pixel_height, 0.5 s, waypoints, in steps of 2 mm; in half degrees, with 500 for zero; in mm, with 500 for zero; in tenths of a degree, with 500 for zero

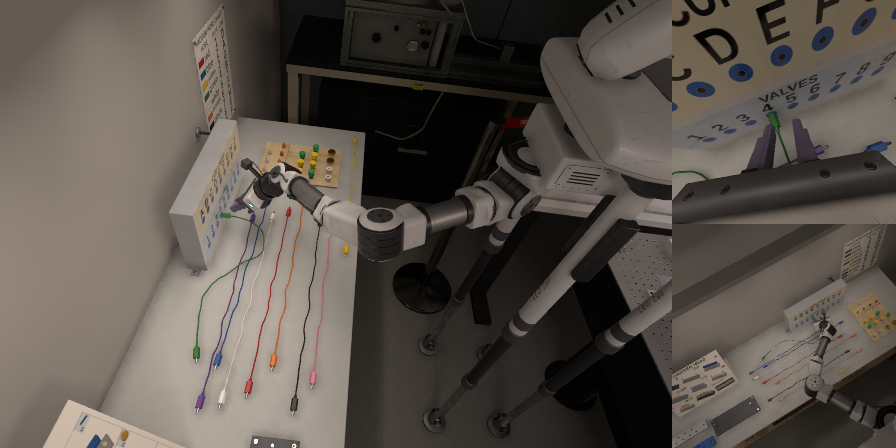R -224 859 837, -68 71 19, 27 1 96, 25. Base. Camera 1760, 6 74 67, 100 -9 0

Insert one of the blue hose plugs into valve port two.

R249195448501570500504 B500500500
